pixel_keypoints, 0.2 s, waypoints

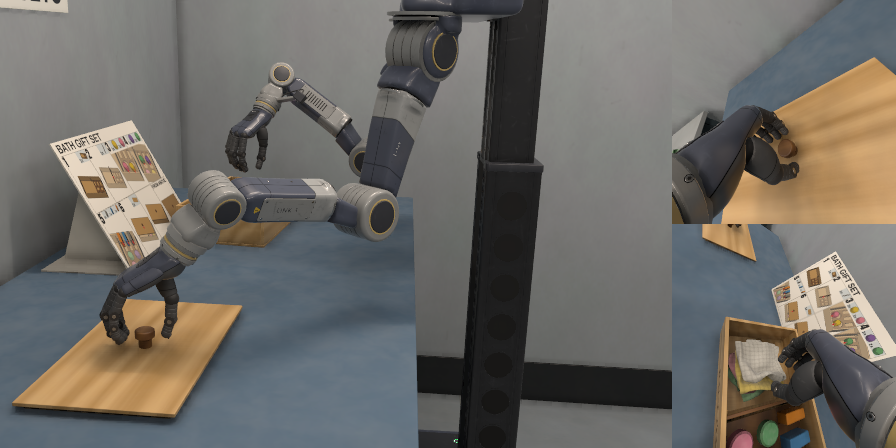R -211 -146 1743, -2 97 25, -70 17 -70, 32, tips 15 24 124, 21 70 126, 4 70 125, -12 71 122, -27 73 109. L -291 162 1069, -2 97 25, 99 0 10, 48, tips 15 -16 124, 21 -78 125, 4 -78 125, -13 -79 121, -28 -81 109. Base. Camera 475, 2 -97 -26

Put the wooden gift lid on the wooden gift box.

R414339500422409498408413501t500500500i500500500m500500500r500500500l500500500 L306544500329656500290657500t500495500i500505500m500505500r500505500l500505500 B500500500
